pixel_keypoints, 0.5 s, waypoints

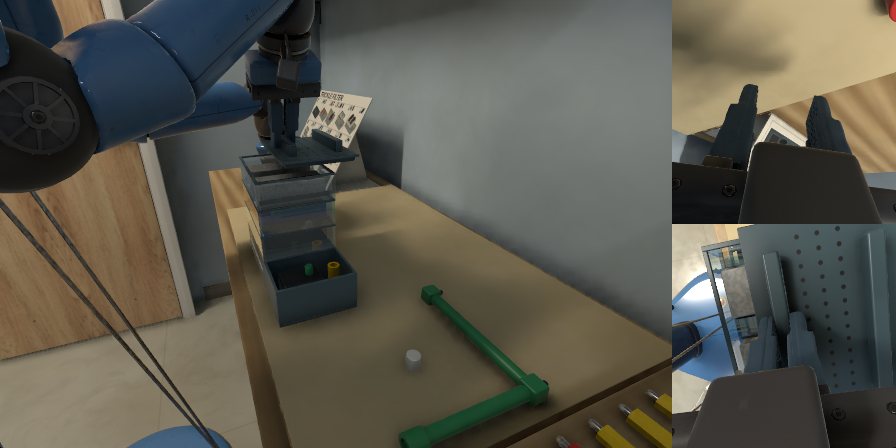R -83 -137 537, -11 71 70, 93 -17 32, 11. L -102 -99 824, 19 65 73, -92 -15 37, 42. Base. Camera 347, -2 -91 -42

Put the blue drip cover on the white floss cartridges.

R417260474415380482427379475 L442377500446436500468440500 B500500500
